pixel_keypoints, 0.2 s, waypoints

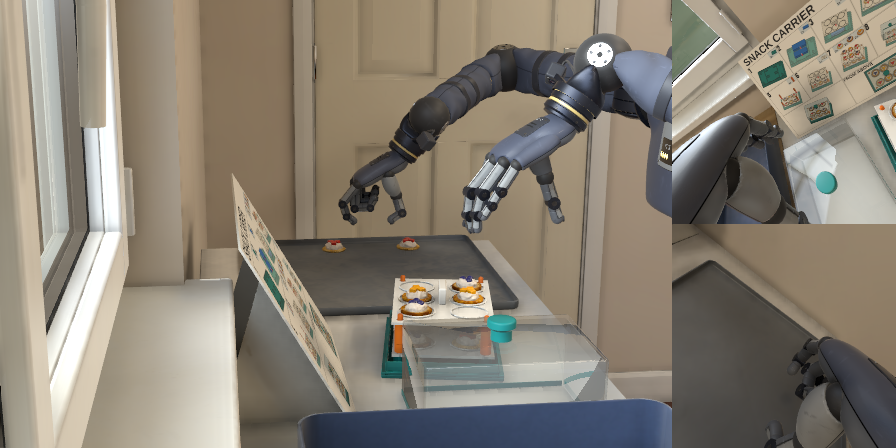R 67 -1 2061, 0 97 26, -100 2 -5, 36, tips 15 12 111, 16 82 113, 6 43 74, -10 40 66, -21 39 60. L 227 -8 1427, 0 97 26, 97 -6 21, 96, tips 15 12 123, 21 -106 124, 4 -106 125, -13 -107 122, -28 -104 102. Base. Camera 1411, 0 -97 -26

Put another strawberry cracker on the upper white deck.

R523395523539487523507488523t500500500i500500500m500500500r500500500l500500500 L679349500 B500500500
